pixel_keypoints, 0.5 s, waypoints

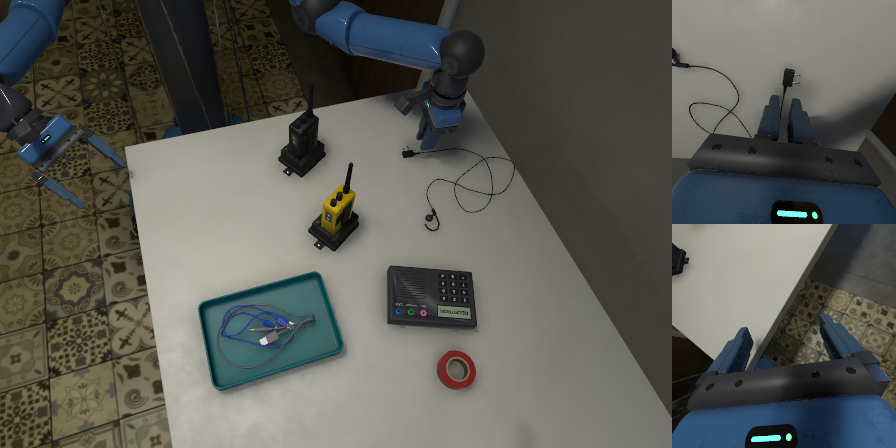R -444 -80 829, 59 62 51, -53 78 -33, 94. L 190 -179 937, -8 47 88, -22 -87 44, 17. Camera 775, 8 -47 -88

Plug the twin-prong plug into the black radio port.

R204366500 L599334540581380535586400536
